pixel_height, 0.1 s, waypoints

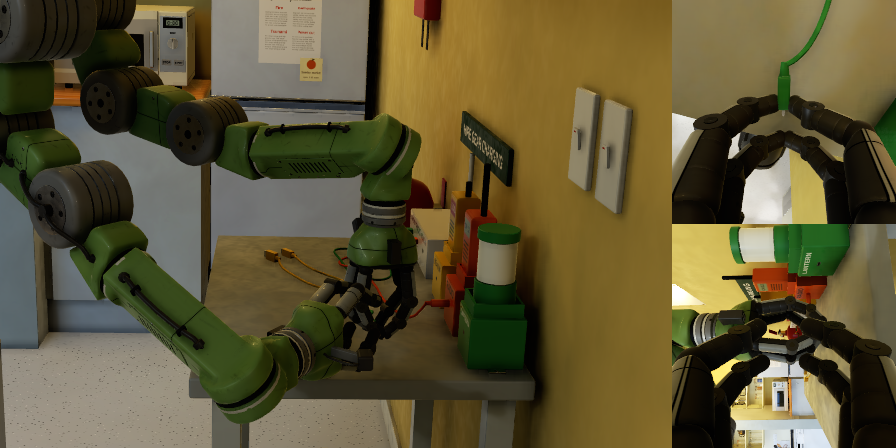R 47 446 1227, 53 0 85, 0 100 0, 28, tips 19 -22 146, 18 22 146, -18 22 146, -18 -22 146. L 77 496 1328, 0 100 0, 94 0 34, 3, tips 18 9 145, 18 -10 146, -18 -3 145, -18 6 145. Base. Camera 552, 1 26 97, 100 -3 0

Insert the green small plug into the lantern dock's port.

R348312100499500500500t500500500i500500500m500500500r500500500 L398301093500416500498t500469480i500543466m500541464r500459466 B500500500
